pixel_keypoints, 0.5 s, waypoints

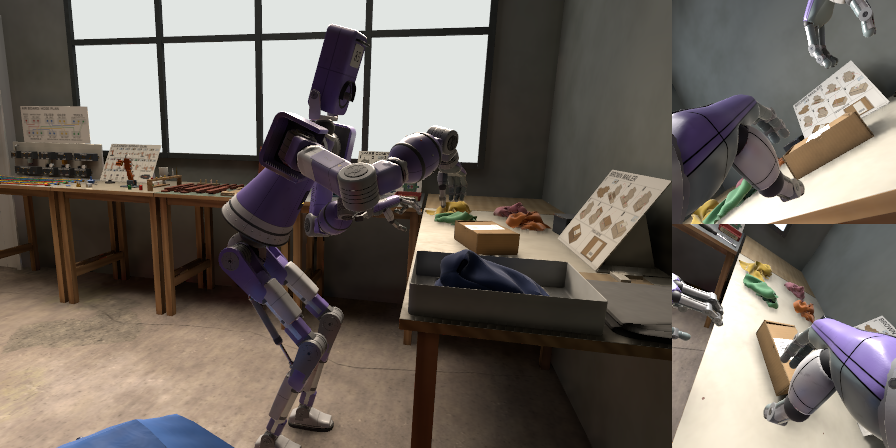R 340 -73 1339, 5 95 31, 58 -28 77, 60, tips 15 10 124, 21 84 125, 4 84 125, -12 85 122. L 256 -15 1514, 78 60 19, -62 77 11, 60, tips 15 -9 124, 24 -84 125, 6 -85 126, -10 -40 66. Base. Camera 1165, 2 -98 -20

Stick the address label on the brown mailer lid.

R613405500606468503615459498t500500500i500500500m500499500r500500500 L548461500567505500581481501t500500500i500500500m500500500r500500499 B476500500
